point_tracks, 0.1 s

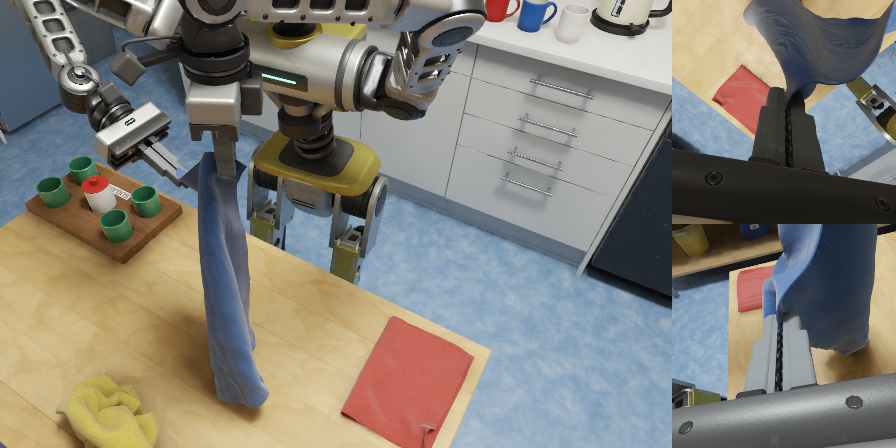R -247 -76 814, 75 66 -1, -53 59 -60, 2. L -128 -72 608, -6 69 72, -5 -72 69, 2. Base. Camera 1691, 1 -69 -72
0: (121.5, 124.6, 0.815)
1: (183.2, 171.2, 0.821)
2: (173.2, 178.7, 0.807)
10: (215.5, 69.8, 0.521)
11: (226.8, 156.1, 0.615)
12: (225.0, 168.1, 0.600)
base: (0.000, 0.000, 0.000)

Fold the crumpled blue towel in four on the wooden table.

0: (110.5, 106.7, 0.794)
1: (173.7, 157.7, 0.812)
2: (164.8, 164.7, 0.800)
10: (227.1, 65.1, 0.526)
11: (236.2, 151.7, 0.620)
12: (233.7, 162.4, 0.606)
